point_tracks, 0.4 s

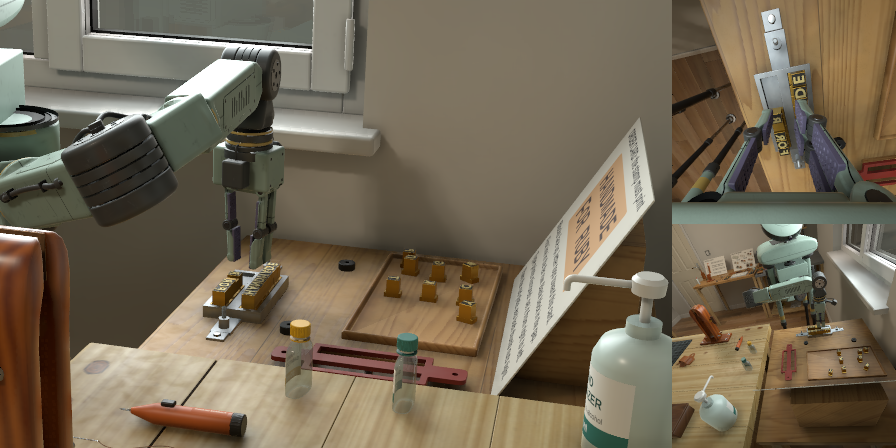R -122 36 1545, -4 95 31, 91 16 -37, 28. Base. Camera 585, 4 -95 -31
0: (247.8, 164.7, 1.508)
1: (231.0, 245.9, 1.554)
2: (261.6, 251.7, 1.536)
base: (0.000, 0.000, 0.000)

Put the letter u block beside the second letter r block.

0: (292.0, 157.4, 1.531)
1: (283.6, 235.3, 1.588)
2: (296.8, 245.8, 1.547)
